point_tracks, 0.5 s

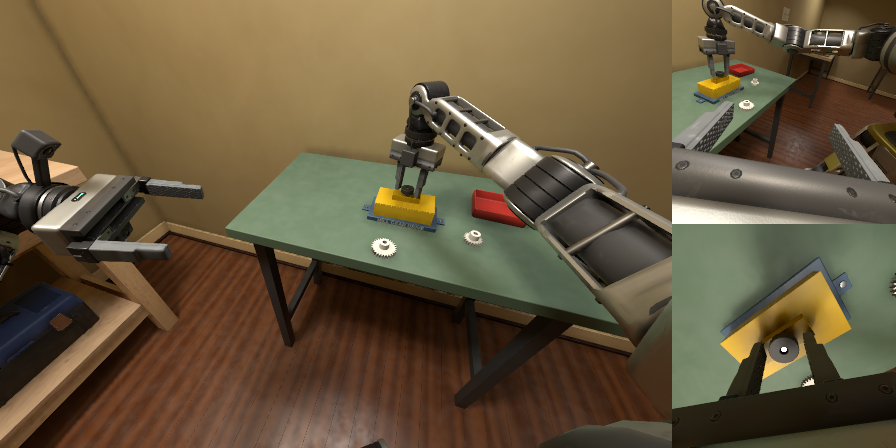R 186 -93 625, 0 76 65, 76 42 -49, 44. L -215 -8 332, 99 7 15, 7 68 -73, 110. Camera 423, 0 -76 -65
0: (417.7, 141.1, 0.547)
1: (396.4, 182.6, 0.641)
2: (418.9, 191.2, 0.609)
10: (76.3, 210.1, 0.313)
11: (154.9, 253.9, 0.284)
12: (194.4, 189.2, 0.379)

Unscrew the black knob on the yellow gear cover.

0: (417.4, 141.4, 0.547)
1: (407.1, 180.8, 0.649)
2: (407.1, 193.8, 0.602)
10: (76.5, 210.1, 0.313)
11: (155.1, 253.9, 0.285)
12: (194.5, 189.2, 0.379)
